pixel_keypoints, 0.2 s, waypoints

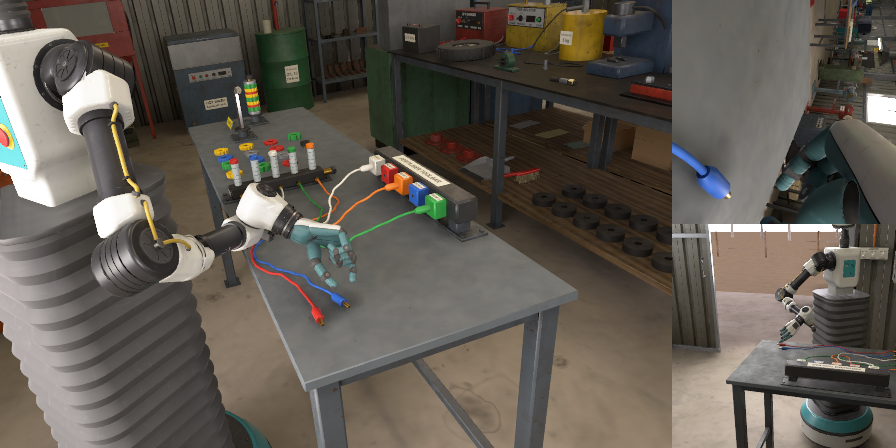R 13 107 1015, 38 86 -33, 90 -27 34, 13, tips 15 27 124, 15 67 125, 7 43 74, -10 40 66, -22 39 60. Base. Camera 1474, -9 -89 -44

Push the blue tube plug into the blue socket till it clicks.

R484511505500593506512586504t500500500i500500500m500500500r500499499l500500500 B500500500
